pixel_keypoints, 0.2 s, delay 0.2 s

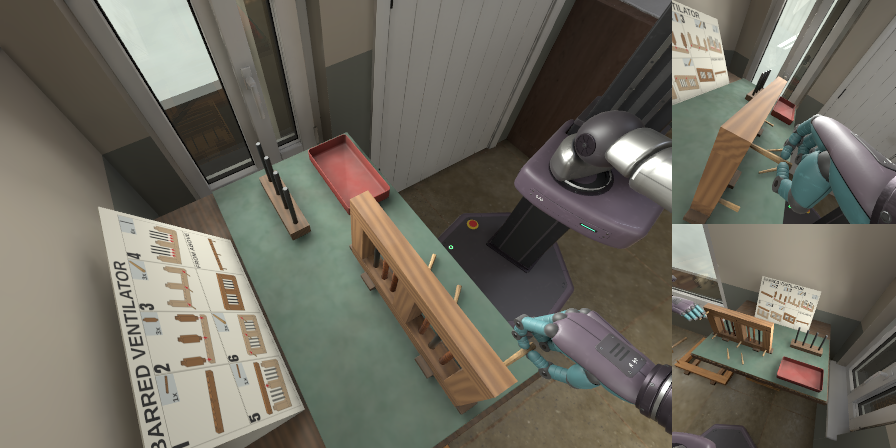R 267 175 473, -26 32 91, -48 -86 17, 0, tips 18 35 106, 19 54 108, 6 44 67, -9 40 59, -21 39 54. Base. Camera 707, -6 -52 -85

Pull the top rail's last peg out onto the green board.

R781669512699679510692660509t500503498i500497498m500501497r499501498l500502498 B500500500
